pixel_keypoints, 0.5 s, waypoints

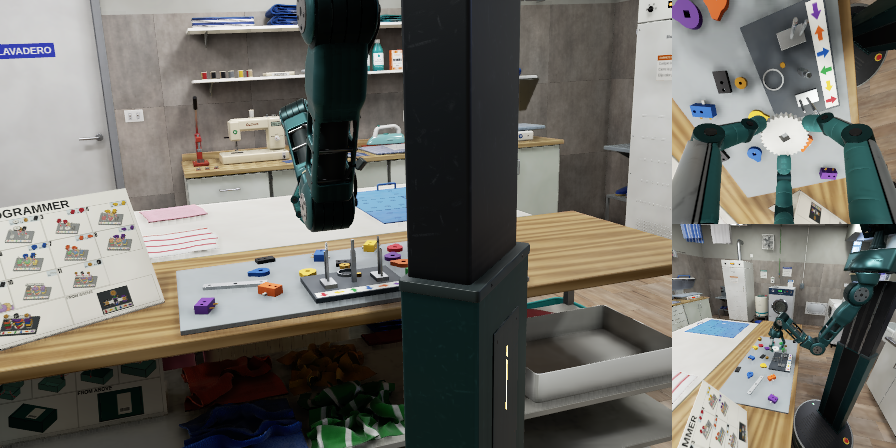R -30 -14 1361, 5 97 24, -54 23 -81, 51, tips 0 -32 152, 29 17 152, -32 18 152. Base. Camera 473, -5 -97 -23

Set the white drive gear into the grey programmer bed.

R514420483524495476507503490t499517494i482491493m521483491 B500500500
